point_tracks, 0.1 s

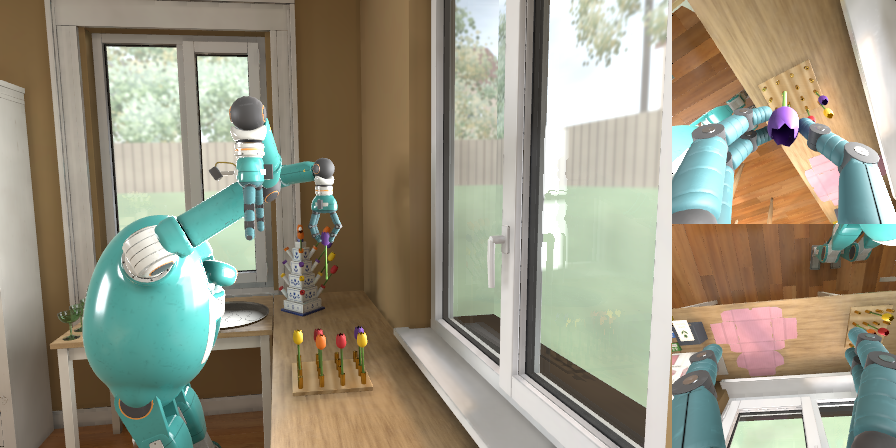R -174 9 916, 2 99 10, -11 -10 99, 126, tips 0 -75 146, 12 74 147, -12 74 147. L -37 47 1493, 2 99 12, 92 3 -39, 23, tips 0 22 145, 12 -20 146, -12 -17 146. Base. Camera 656, -2 -99 -10
0: (249.4, 169.6, 0.904)
1: (248.7, 231.5, 0.843)
2: (254.5, 223.9, 0.988)
3: (0.000, -0.075, 0.146)
4: (0.012, 0.074, 0.147)
5: (-0.012, 0.074, 0.147)
10: (323.4, 201.7, 1.479)
11: (329.9, 237.1, 1.485)
12: (318.3, 236.6, 1.502)
13: (0.000, 0.022, 0.145)
14: (0.012, -0.020, 0.146)
15: (-0.012, -0.017, 0.146)
base: (0.000, 0.000, 0.000)

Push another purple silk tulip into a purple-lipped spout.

0: (249.5, 169.8, 0.904)
1: (248.8, 231.6, 0.843)
2: (254.6, 224.1, 0.988)
10: (326.9, 195.2, 1.530)
11: (331.3, 229.1, 1.547)
12: (323.9, 228.7, 1.556)
13: (0.000, 0.009, 0.140)
14: (0.012, -0.009, 0.142)
15: (-0.012, -0.009, 0.143)
